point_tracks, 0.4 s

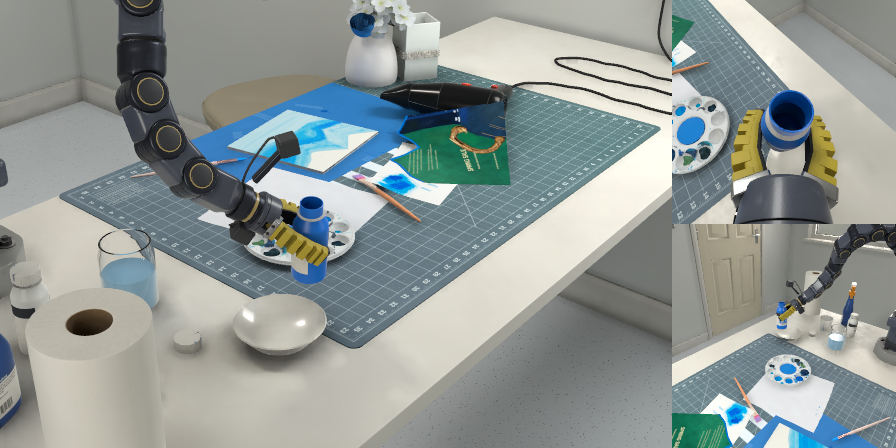R -30 17 1167, 79 40 46, 16 59 -79, 42. Camera 715, 1 -87 -49
0: (230.4, 196.9, 1.112)
1: (308.0, 222.1, 1.192)
2: (314.7, 251.9, 1.143)

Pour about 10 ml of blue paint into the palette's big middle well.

0: (242.2, 174.0, 1.189)
1: (307.0, 187.9, 1.281)
2: (312.4, 218.9, 1.253)
